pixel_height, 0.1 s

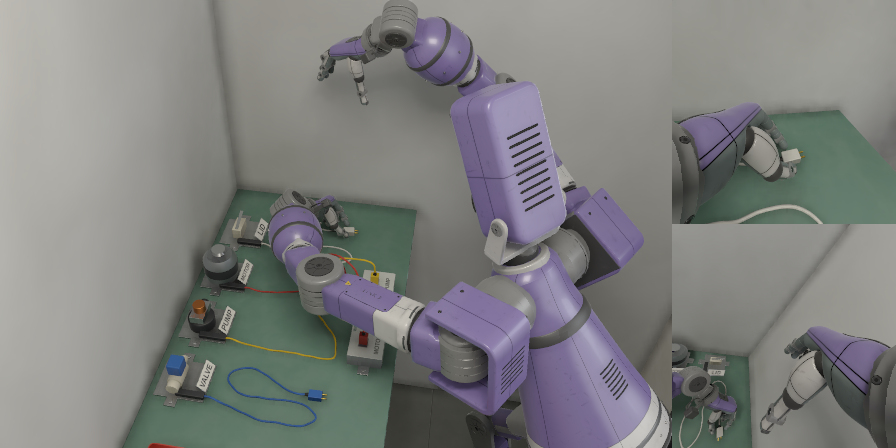R 14 767 1245, -7 99 10, -75 -12 66, 96, tips 15 -12 123, 21 106 124, 4 106 125, -13 107 122. L 21 1187 1257, 57 82 -4, -6 0 -100, 14, tips 15 -25 125, 15 -66 126, 6 -43 74, -10 -40 66. Base. Camera 1208, 0 68 73, 100 0 0

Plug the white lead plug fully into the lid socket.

L345228015500500500493t500495500i500506500m500500499r500500500 B500500500
